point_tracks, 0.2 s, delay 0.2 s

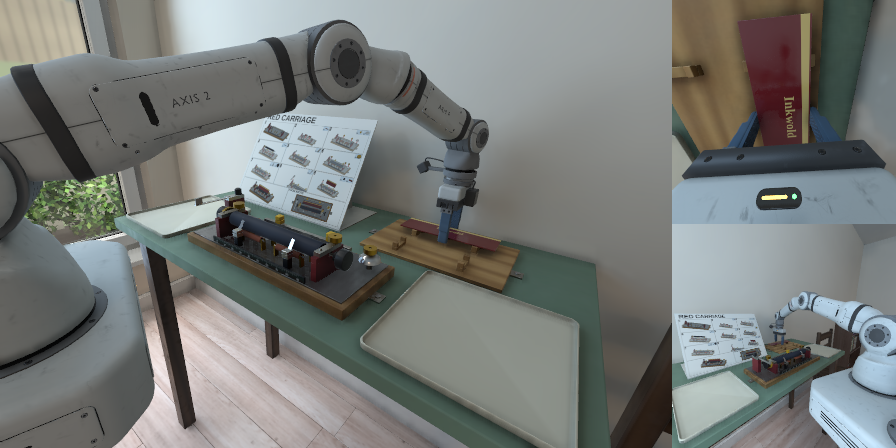R 270 20 740, -4 93 37, 59 -27 76, 69. Base. Camera 307, 4 -93 -37
0: (456.7, 182.5, 0.696)
1: (441.4, 237.2, 0.707)
2: (453.3, 226.2, 0.774)
base: (0.000, 0.000, 0.000)

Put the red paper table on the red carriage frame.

0: (457.1, 181.2, 0.695)
1: (442.2, 235.2, 0.710)
2: (453.2, 225.6, 0.769)
